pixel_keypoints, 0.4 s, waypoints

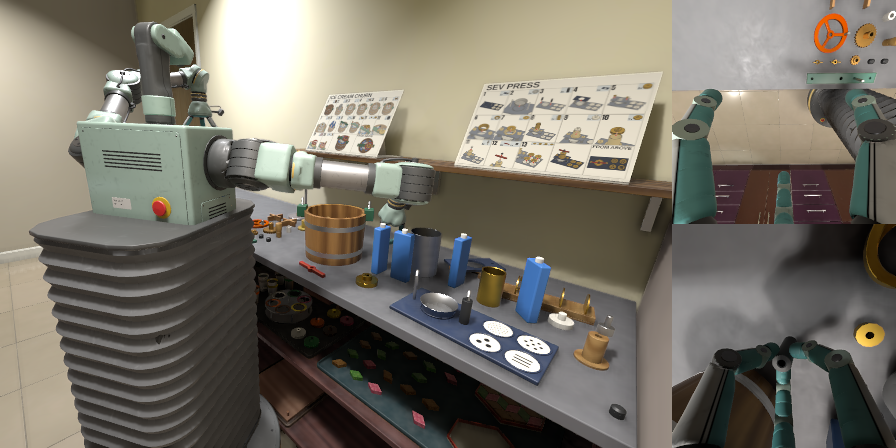R 179 57 1108, -13 80 58, 26 60 -76, 16, tips 0 -14 145, 13 8 146, -16 9 146. L -560 -353 1287, -4 96 28, 97 11 -22, 142, tips 0 82 147, 71 -41 147, -71 -41 147. Base. Camera 1213, 4 -96 -28

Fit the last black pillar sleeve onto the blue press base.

R556478497547517493549523503t500506497i491493495m511495495 L364328500383374500350372500 B500500500
